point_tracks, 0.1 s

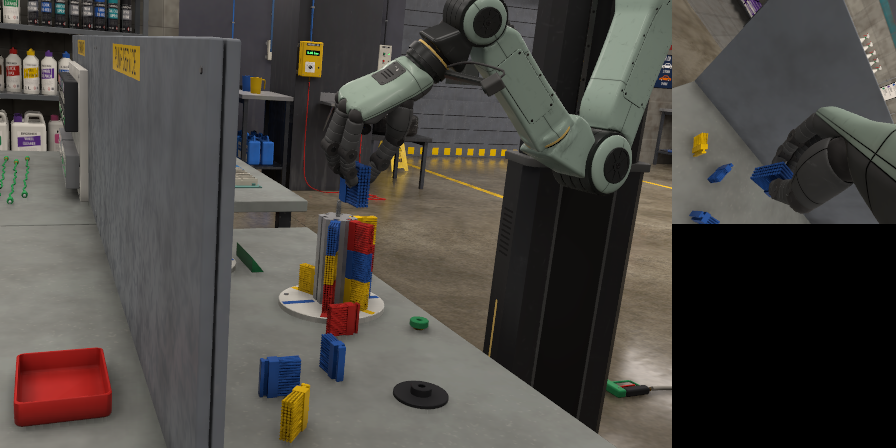R 33 -75 1004, -23 83 51, -90 3 -44, 14, tips 20 38 149, 30 71 150, 8 71 150, -13 52 68. Base. Camera 510, 7 -97 -23
0: (380.0, 91.6, 0.942)
1: (368.4, 170.0, 1.011)
2: (347.5, 170.0, 0.996)
3: (0.020, 0.038, 0.149)
4: (0.030, 0.071, 0.150)
5: (0.008, 0.071, 0.150)
6: (-0.013, 0.052, 0.068)
base: (0.000, 0.000, 0.000)

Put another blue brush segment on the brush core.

0: (379.6, 91.6, 0.943)
1: (363.9, 170.1, 1.008)
2: (351.4, 170.0, 0.999)
3: (0.023, 0.057, 0.143)
4: (0.028, 0.059, 0.146)
5: (0.007, 0.064, 0.146)
base: (-0.001, 0.000, -0.041)
